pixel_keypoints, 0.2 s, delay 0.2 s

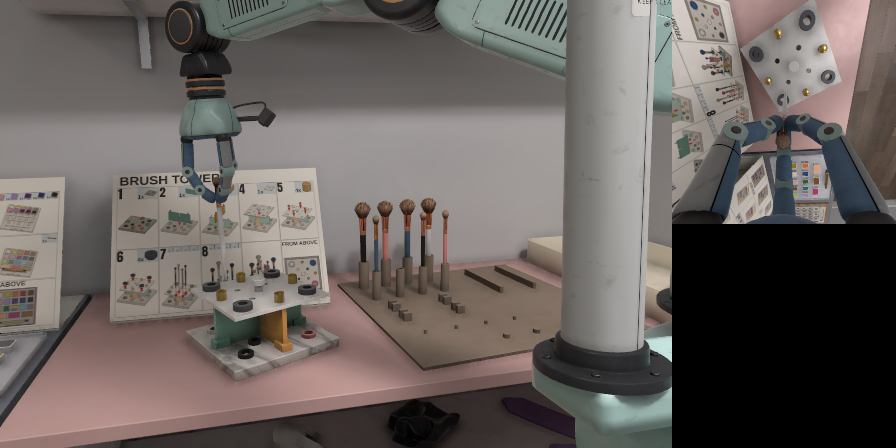R -191 -49 820, 6 97 23, -38 23 -90, 3, tips 0 -10 146, 8 5 146, -9 5 146. Base. Camera 369, -2 -98 -20

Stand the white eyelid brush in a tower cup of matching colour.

R367341503379452500373455506t500510495i487492491m513493492 B500500500
